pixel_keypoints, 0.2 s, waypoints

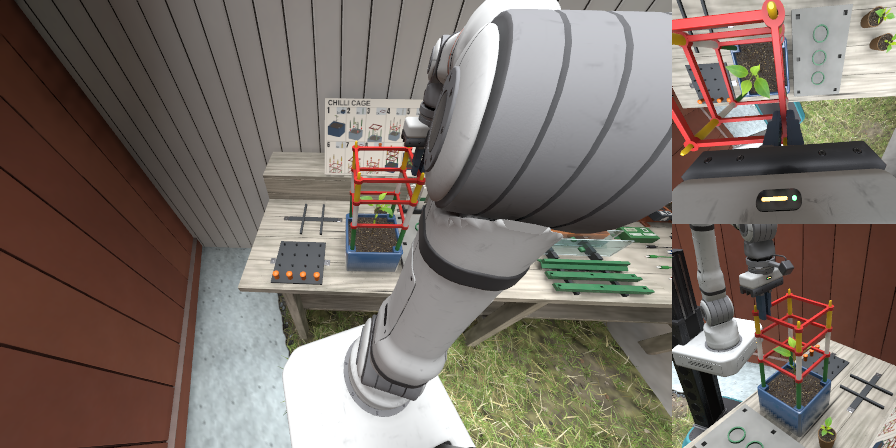R 205 -135 560, 0 67 74, 100 1 -1, 7. Base. Head -18 48. Camera 735, 0 -67 -74

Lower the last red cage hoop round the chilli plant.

R596346500573418500588418500 E501500
